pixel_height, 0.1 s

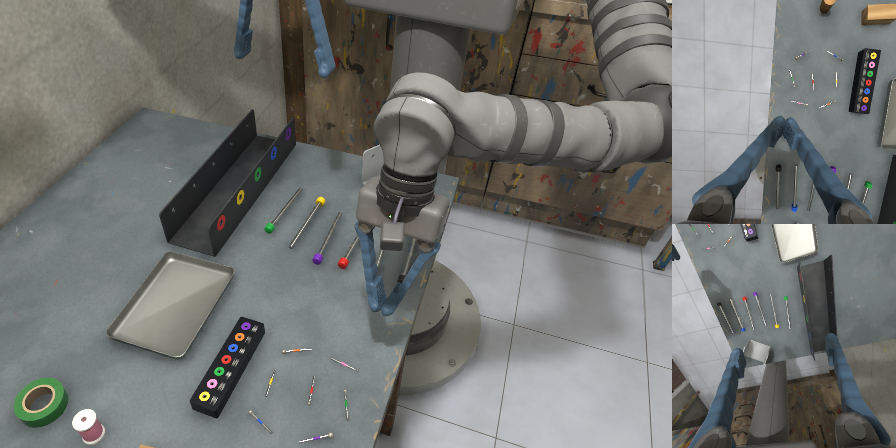R -75 375 742, 0 100 0, -92 0 40, 124. L 66 563 440, -10 97 -22, -91 0 41, 0. Camera 686, 0 69 72, 100 0 0

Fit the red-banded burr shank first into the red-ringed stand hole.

R283057311500500500500 L349336096490500504501
